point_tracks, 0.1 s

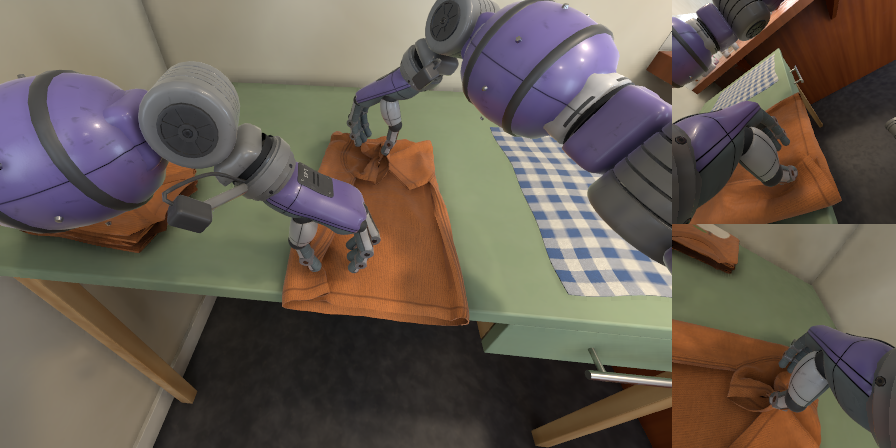R 67 -148 553, 1 69 72, -79 -44 43, 40, tips 15 20 124, 21 74 125, 4 74 125, -13 75 122. L -2 48 380, 4 69 72, -100 7 -2, 33, tips 14 -23 124, 21 -71 125, 4 -71 125, -13 -71 122. Base. Head 6 46. Camera 1146, 0 -70 -72
0: (378.0, 73.3, 0.466)
1: (385.7, 147.6, 0.540)
2: (358.3, 136.9, 0.566)
3: (0.015, 0.020, 0.124)
4: (0.021, 0.074, 0.125)
5: (0.004, 0.074, 0.125)
6: (-0.013, 0.075, 0.122)
10: (328.1, 186.9, 0.293)
11: (312.4, 262.5, 0.379)
12: (354.1, 259.3, 0.380)
13: (0.014, -0.023, 0.124)
14: (0.021, -0.071, 0.125)
15: (0.004, -0.071, 0.125)
16: (-0.013, -0.071, 0.122)
base: (0.000, 0.000, 0.000)
head: (0.100, 0.800)

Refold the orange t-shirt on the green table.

0: (384.7, 61.5, 0.450)
1: (391.6, 139.8, 0.524)
2: (363.2, 129.2, 0.549)
3: (0.015, 0.019, 0.124)
10: (324.6, 167.8, 0.285)
11: (308.4, 249.5, 0.371)
12: (352.0, 246.1, 0.373)
13: (0.015, -0.023, 0.124)
16: (-0.013, -0.072, 0.122)
head: (0.097, 0.800)
